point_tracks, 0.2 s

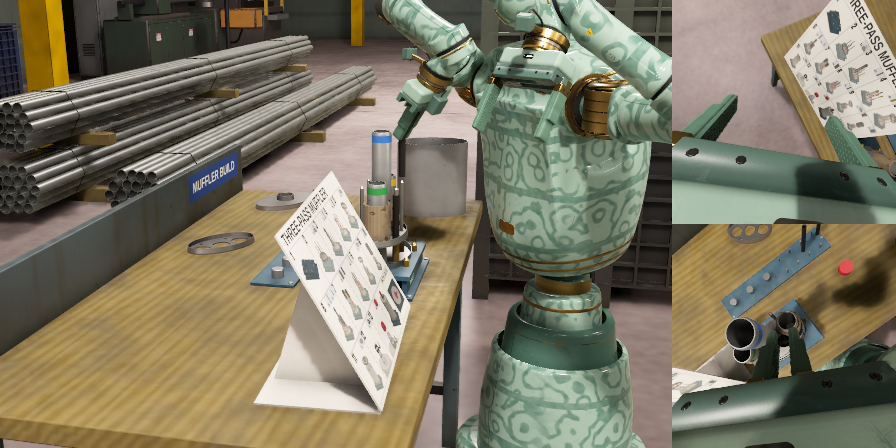R 136 -188 1725, -41 72 55, 62 -22 75, 13. L 262 -145 1272, -40 91 -8, -62 -21 76, 110. Base. Camera 602, -1 -96 -28
0: (429.5, 82.9, 1.658)
1: (397.0, 132.0, 1.712)
2: (406.1, 129.7, 1.737)
10: (539.4, 54.9, 1.281)
11: (476.8, 121.5, 1.321)
12: (543.8, 132.0, 1.223)
base: (0.000, 0.000, 0.000)

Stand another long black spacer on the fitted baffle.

0: (429.5, 89.8, 1.661)
1: (397.5, 138.3, 1.717)
2: (405.6, 136.2, 1.739)
10: (539.3, 54.9, 1.281)
11: (476.8, 121.5, 1.321)
12: (543.7, 131.9, 1.223)
